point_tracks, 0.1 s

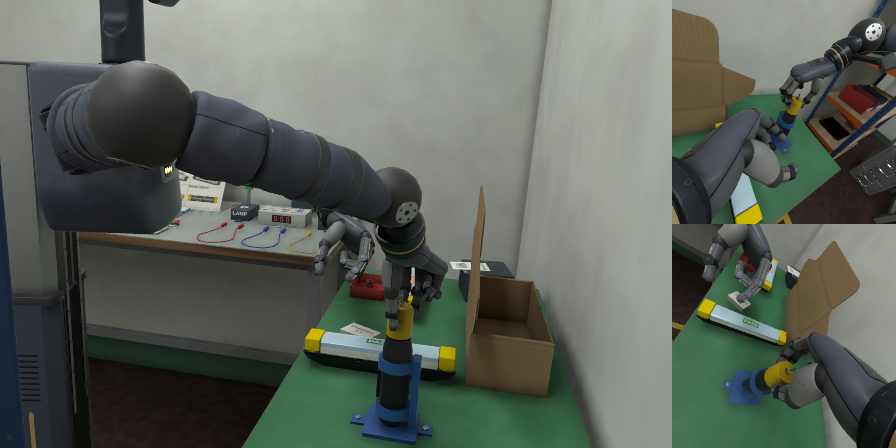R 94 134 857, -7 97 25, 50 -18 85, 29, tips 15 25 124, 25 69 125, 6 69 125, -10 43 56, -22 42 51. L -1 80 991, -38 72 -58, -90 -15 41, 24, tips 15 -20 124, 15 -74 126, 6 -43 74, -10 -40 66, -21 -39 59. Base. Camera 516, 5 -97 -24
0: (407.5, 235.9, 0.827)
1: (392.6, 320.7, 0.836)
2: (406.3, 310.1, 0.878)
3: (0.015, 0.025, 0.124)
4: (0.025, 0.069, 0.125)
5: (0.006, 0.069, 0.125)
6: (-0.010, 0.043, 0.056)
7: (-0.022, 0.042, 0.051)
10: (360.0, 219.3, 1.060)
11: (322.9, 268.4, 0.999)
12: (346.6, 273.1, 0.982)
13: (0.015, -0.020, 0.124)
14: (0.015, -0.074, 0.126)
15: (0.006, -0.043, 0.074)
16: (-0.010, -0.040, 0.066)
17: (-0.021, -0.039, 0.059)
base: (0.000, 0.000, 0.000)

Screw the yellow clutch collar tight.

0: (406.5, 234.6, 0.827)
1: (392.9, 317.3, 0.844)
2: (405.6, 310.7, 0.870)
3: (0.019, 0.050, 0.116)
4: (0.023, 0.057, 0.122)
5: (0.006, 0.058, 0.122)
6: (-0.010, 0.042, 0.056)
7: (-0.021, 0.042, 0.051)
10: (359.9, 219.1, 1.060)
11: (322.9, 268.2, 1.000)
12: (346.8, 273.1, 0.982)
15: (0.006, -0.043, 0.075)
